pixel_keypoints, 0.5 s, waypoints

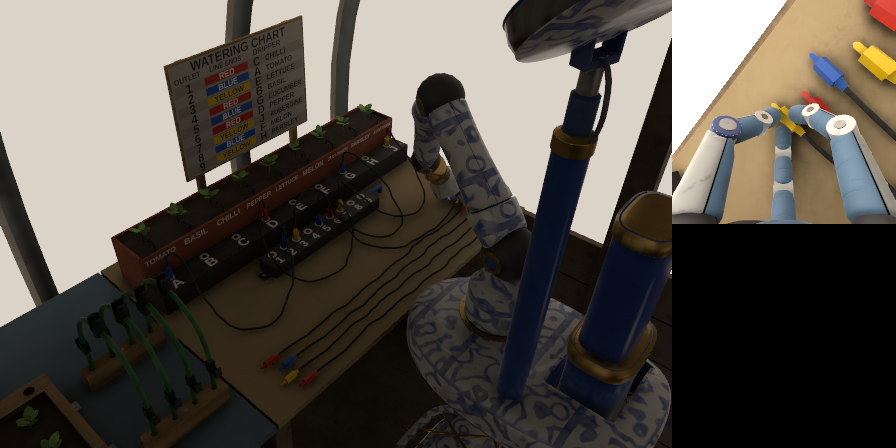R 349 -79 1742, 49 33 81, -34 92 -18, 12, tips 0 -12 147, 13 6 147, -13 6 147. Base. Camera 1037, -1 -79 -62

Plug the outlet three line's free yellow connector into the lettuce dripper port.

R606433500621453500620462501t500509498i491497496m507497497 B500500500
